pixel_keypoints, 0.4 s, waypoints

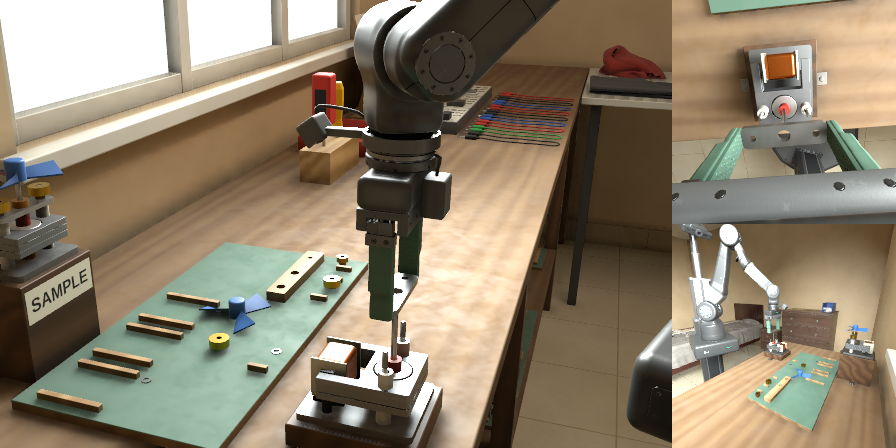R 57 59 703, -1 94 35, 34 -32 88, 85. Base. Camera 466, 0 -94 -35

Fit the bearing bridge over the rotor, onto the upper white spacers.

R562446512544656519570593505 B500500500
